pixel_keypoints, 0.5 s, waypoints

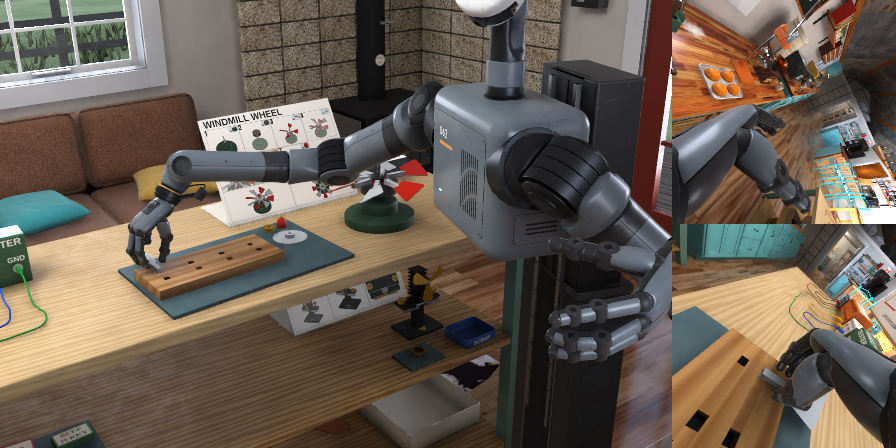R -415 80 1730, 3 93 37, -80 25 -55, 23, tips 17 27 124, 25 66 125, 6 67 125, -13 41 66. L 234 63 791, -97 -5 22, 19 -67 72, 96, tips 17 13 122, 29 -106 124, 6 -107 125, -18 -107 121. Base. Camera 772, -3 -93 -38

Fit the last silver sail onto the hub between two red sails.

R313483502326553501311559503t500501500i500499500m500498500r500500500 L845600500 B500500500
